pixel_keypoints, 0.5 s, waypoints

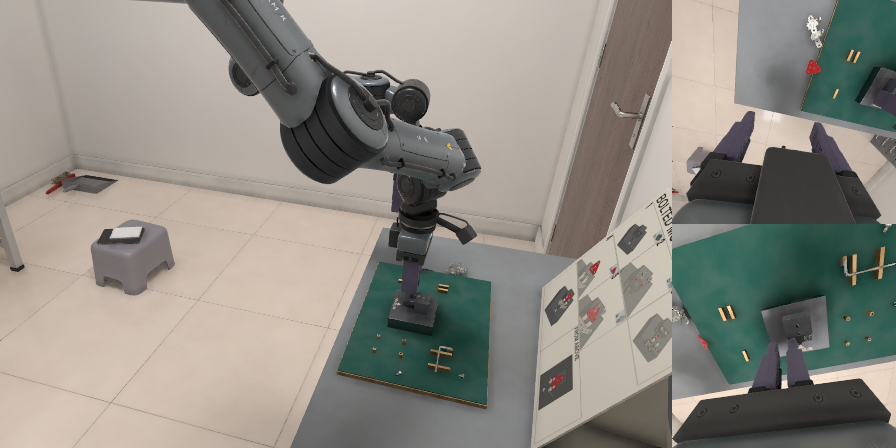R 139 110 961, -3 87 49, -31 46 -83, 14. L 138 -57 1094, -3 87 49, -22 47 -85, 80. Base. Camera 629, 3 -87 -49

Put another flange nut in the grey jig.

R576506492566582493572597493 L569379500
